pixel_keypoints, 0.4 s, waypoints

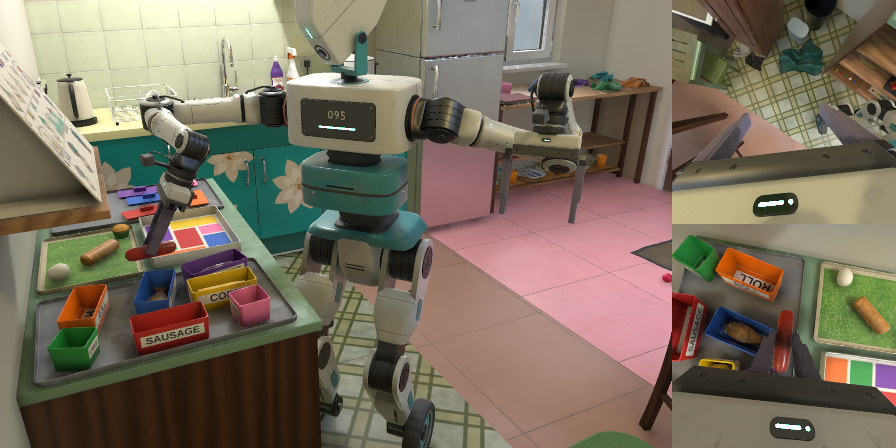R -435 52 1341, -42 89 16, -41 -35 84, 29. L 424 -24 1208, -9 98 16, -91 -15 40, 128. Base. Camera 675, -2 -92 -39

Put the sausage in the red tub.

R345501388326583390323571389 L706397500663475500735489500 B500500500
